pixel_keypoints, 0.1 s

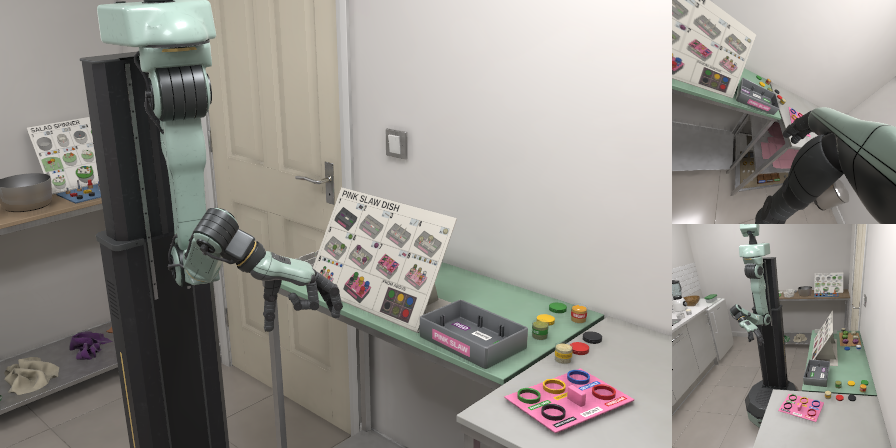R -71 190 1568, 19 92 34, 97 -23 9, 115, tips 19 -13 147, 31 125 149, 8 126 150, -13 49 80. Base. Camera 891, -4 -94 -33

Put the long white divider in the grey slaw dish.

R453557500433648500496624500t500500501i500500500m501500500r500500500 B448499516
